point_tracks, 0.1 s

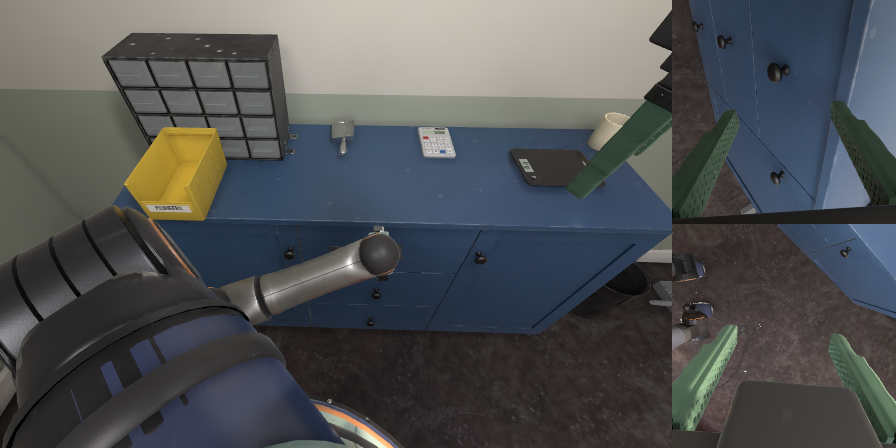R 261 -59 292, 3 52 85, 83 -50 27, 80. L 108 67 725, 17 8 98, -8 -99 9, 80. Camera 1404, 0 -65 -76
0: (755.2, 24.4, 0.190)
1: (579.9, 184.9, 0.279)
2: (642.2, 137.9, 0.306)
10: (379.4, 252.3, 0.607)
11: (379.0, 230.3, 0.730)
12: (383.2, 273.2, 0.720)

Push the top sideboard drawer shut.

done
